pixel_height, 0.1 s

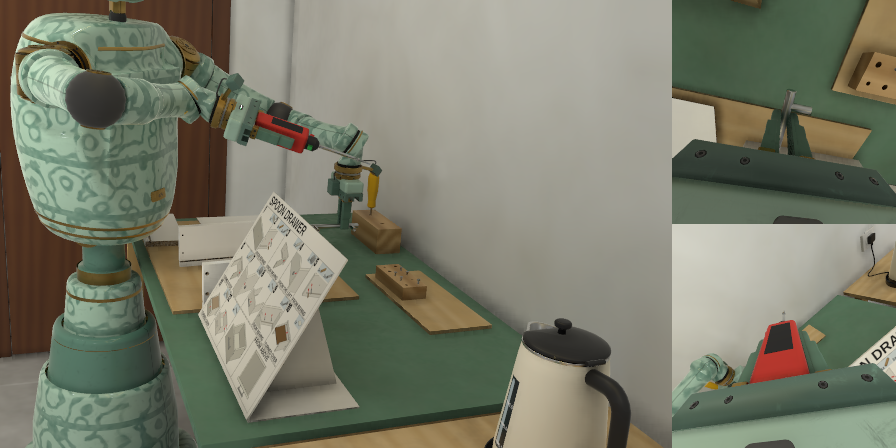R -76 261 1486, 96 29 6, -4 33 -94, 42. L 54 529 1810, -2 100 4, 34 4 -94, 11. Base. Camera 644, 2 28 96, 100 -7 0

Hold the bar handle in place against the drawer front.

R272151345493490491490 L341223115500519500489 B500500500
